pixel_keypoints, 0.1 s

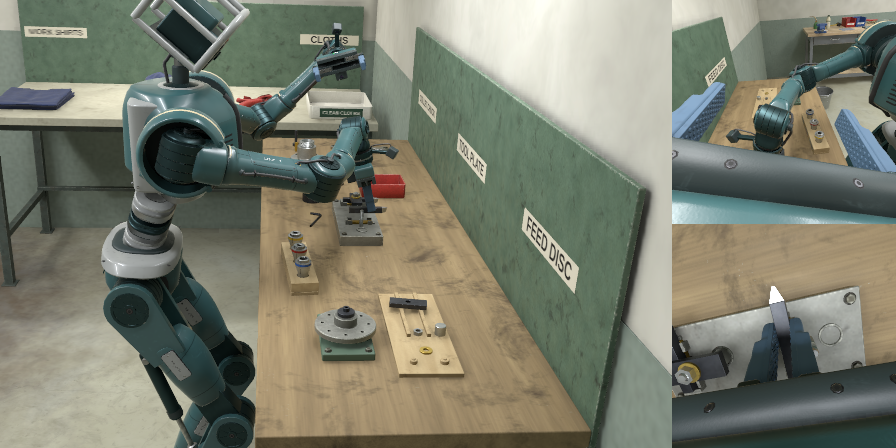R 90 -48 1997, 21 91 36, 8 35 -93, 13. L 11 -399 2003, 6 43 -90, -97 24 5, 110. Base. Camera 758, 4 -93 -36

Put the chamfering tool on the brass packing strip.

R524416503532477501534482505 L501255500 B500500500
